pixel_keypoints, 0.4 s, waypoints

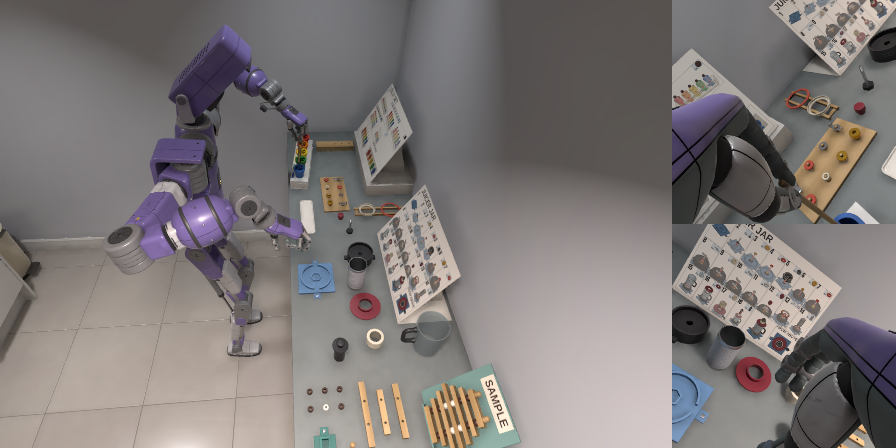R -132 64 1149, -4 69 72, 99 -5 10, 56, tips 15 11 124, 24 82 125, 6 82 126, -10 40 66. L -158 -359 1668, 4 71 70, -94 -21 26, 0, tips 15 -36 125, 16 -54 126, 7 -43 72, -10 -41 64. Base. Camera 2070, 4 -69 -72

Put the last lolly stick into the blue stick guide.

R452488500439532500468531501t500500500i500500500m500500500r500500500 L459335505459373505465374503t500499500i501503499m500500500r500500501 B500501500
